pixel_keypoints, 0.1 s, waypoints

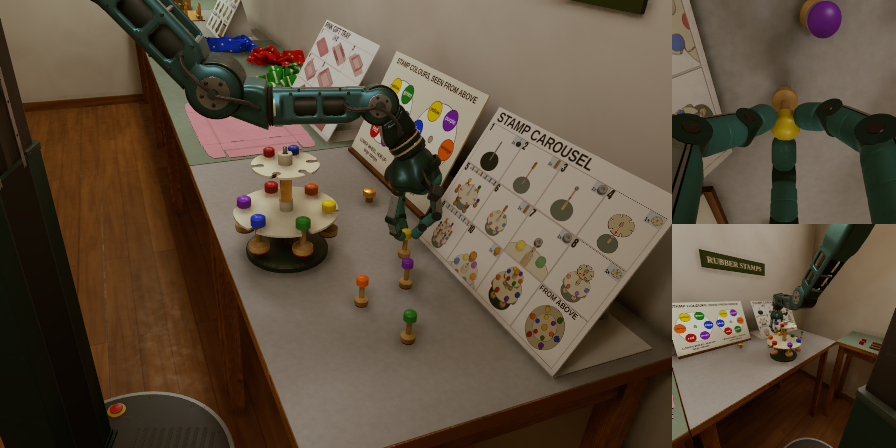R 131 12 1037, -3 87 49, -97 -14 19, 15, tips 0 -15 151, 15 8 151, -14 8 151. Base. Camera 1451, 2 -87 -49

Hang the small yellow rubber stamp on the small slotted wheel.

R551361485552456487541454484t500507497i491494495m509495496 B500500500
